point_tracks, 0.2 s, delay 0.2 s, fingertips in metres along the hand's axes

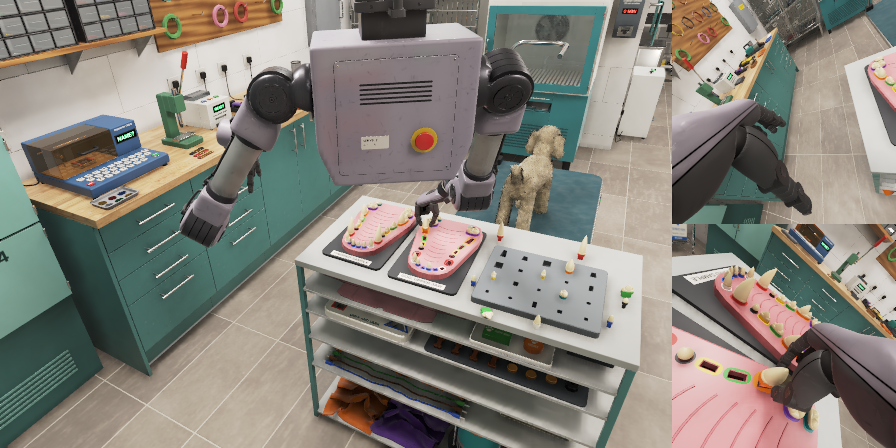R 317 -5 1630, 5 85 52, -86 -23 46, 10, tips 14 28 124, 22 60 125, 5 45 63, -12 43 56, -28 40 50. L -262 -136 1455, 5 85 52, 1 52 -85, 96, tips 15 12 123, 26 -105 124, 5 -106 125, -16 -106 122, -40 -102 103. Base. Camera 922, -5 -85 -52
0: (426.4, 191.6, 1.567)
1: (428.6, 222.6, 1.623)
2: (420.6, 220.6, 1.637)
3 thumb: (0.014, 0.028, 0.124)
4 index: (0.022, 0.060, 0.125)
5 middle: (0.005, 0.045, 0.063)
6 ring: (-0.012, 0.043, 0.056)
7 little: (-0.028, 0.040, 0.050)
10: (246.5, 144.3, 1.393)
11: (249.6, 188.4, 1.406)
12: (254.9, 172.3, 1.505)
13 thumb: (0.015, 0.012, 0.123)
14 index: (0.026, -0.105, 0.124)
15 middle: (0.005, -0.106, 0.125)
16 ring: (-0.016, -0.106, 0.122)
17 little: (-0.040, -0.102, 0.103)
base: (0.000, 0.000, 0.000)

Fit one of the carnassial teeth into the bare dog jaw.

0: (426.3, 194.9, 1.574)
1: (427.1, 225.3, 1.632)
2: (421.8, 224.0, 1.641)
3 thumb: (0.018, 0.045, 0.119)
4 index: (0.020, 0.043, 0.118)
5 middle: (0.005, 0.044, 0.063)
7 little: (-0.027, 0.040, 0.051)
10: (246.5, 144.3, 1.393)
11: (249.6, 188.3, 1.406)
12: (254.9, 172.2, 1.505)
